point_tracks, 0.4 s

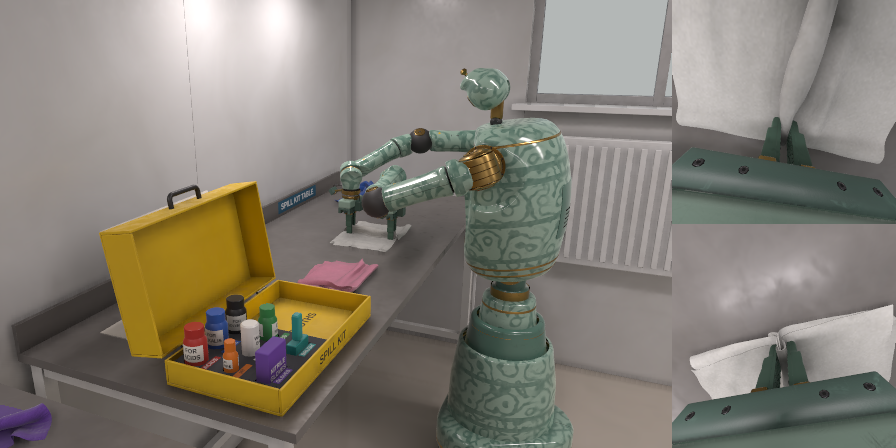R 54 20 2139, 0 96 29, 46 -26 85, 11. L 198 41 2069, 0 96 29, 44 -26 86, 10. Base. Camera 667, -1 -96 -30
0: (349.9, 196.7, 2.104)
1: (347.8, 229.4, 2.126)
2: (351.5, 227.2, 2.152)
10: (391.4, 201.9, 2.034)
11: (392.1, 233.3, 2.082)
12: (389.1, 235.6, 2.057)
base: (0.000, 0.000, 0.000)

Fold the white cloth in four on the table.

0: (349.5, 185.8, 2.089)
1: (347.8, 218.7, 2.113)
2: (350.8, 216.9, 2.135)
10: (390.6, 190.7, 2.018)
11: (391.2, 222.8, 2.064)
12: (388.5, 224.8, 2.042)
